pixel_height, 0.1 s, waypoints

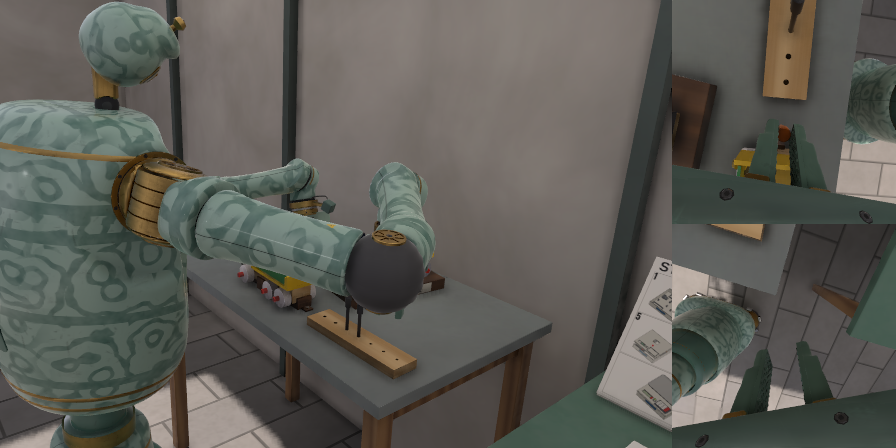R 109 437 891, 0 100 0, 93 0 -36, 26. L -36 520 1292, 18 95 -26, -84 1 -54, 13. Base. Camera 658, 1 31 95, 100 -4 0

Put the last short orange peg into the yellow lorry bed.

L293242164500500502487 B500500500
